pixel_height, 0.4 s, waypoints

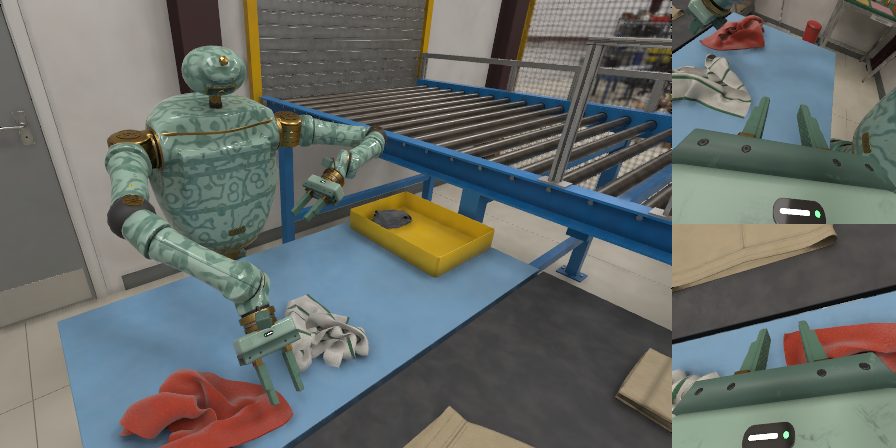R -75 591 474, 41 71 -57, -80 -1 -60, 41. L -81 459 939, -59 48 -65, -75 -1 67, 40. Base. Camera 655, 1 46 89, 100 -3 0

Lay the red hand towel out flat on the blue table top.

R285408017498502499503 L301213196500500500500 B500500500
